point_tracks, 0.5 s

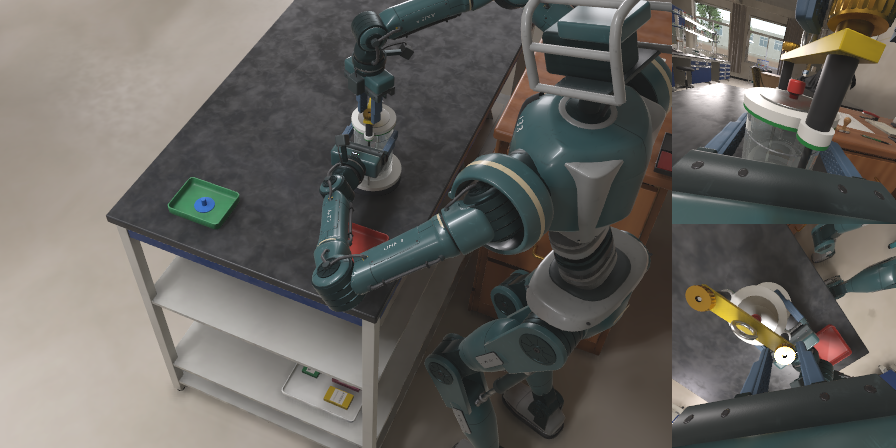R 71 -241 1737, 3 65 76, 61 59 -53, 34. L 88 -214 1855, 41 -71 58, 91 29 -29, 89. Base. Camera 1415, -3 -65 -76
0: (368.3, 66.5, 1.645)
1: (360.4, 104.5, 1.751)
2: (376.2, 117.6, 1.722)
10: (352.3, 164.4, 1.785)
11: (395.2, 136.0, 1.839)
12: (351.3, 123.6, 1.870)
base: (0.000, 0.000, 0.000)

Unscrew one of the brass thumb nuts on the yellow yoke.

0: (368.5, 66.6, 1.645)
1: (363.0, 106.5, 1.747)
2: (374.1, 115.7, 1.726)
10: (352.2, 164.4, 1.785)
11: (393.3, 135.7, 1.840)
12: (353.1, 124.2, 1.869)
